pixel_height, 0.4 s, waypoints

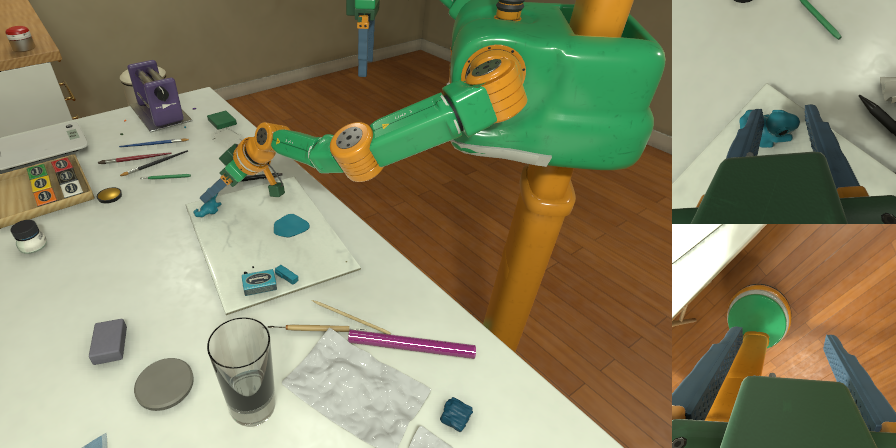R 61 372 1014, 0 100 0, 20 0 98, 80. L -271 585 843, -67 70 26, 38 1 93, 40. Camera 630, -1 63 78, 100 1 0

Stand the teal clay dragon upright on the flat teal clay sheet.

R365062258500500500500 L212189046500500500495
